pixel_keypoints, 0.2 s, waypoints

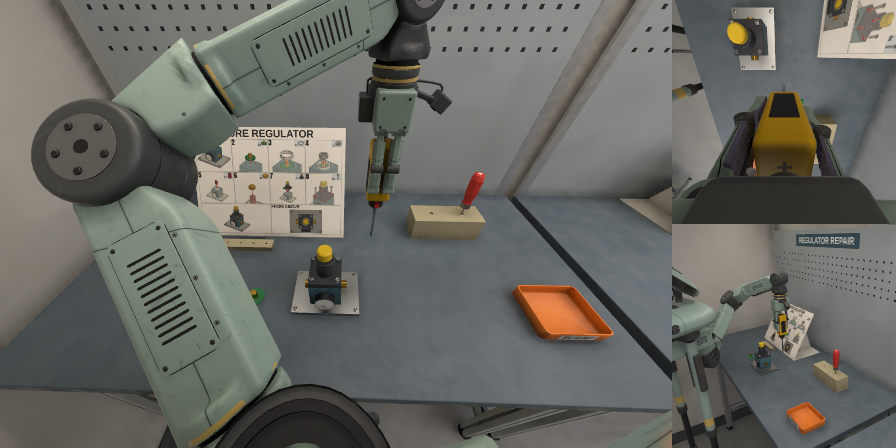R 80 -87 421, 0 75 66, 3 -66 75, 41. Base. Camera 484, 0 -74 -67

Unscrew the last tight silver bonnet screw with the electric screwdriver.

R579316569566426571562407548 B500500500
